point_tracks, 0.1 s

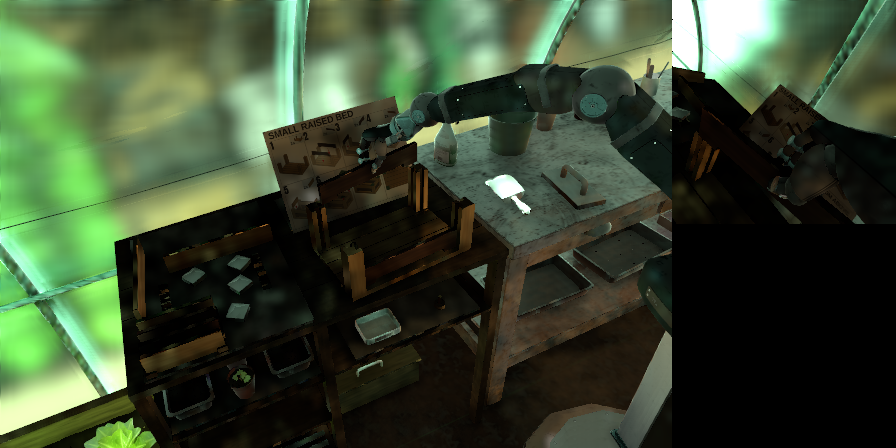R 86 -150 1278, -16 78 60, -63 -55 55, 7, tips 15 33 124, 23 58 124, 6 54 125. Base. Camera 908, -10 -78 -62
0: (378.4, 122.6, 1.206)
1: (372.0, 167.3, 1.271)
2: (364.9, 162.1, 1.286)
3: (0.015, 0.033, 0.124)
4: (0.023, 0.058, 0.124)
5: (0.006, 0.054, 0.125)
base: (0.000, 0.000, 0.000)

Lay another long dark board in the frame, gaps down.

0: (376.6, 123.7, 1.227)
1: (368.9, 166.4, 1.295)
2: (363.9, 162.5, 1.306)
3: (0.014, 0.048, 0.119)
4: (0.023, 0.055, 0.123)
5: (0.005, 0.043, 0.120)
base: (0.000, 0.000, -0.001)
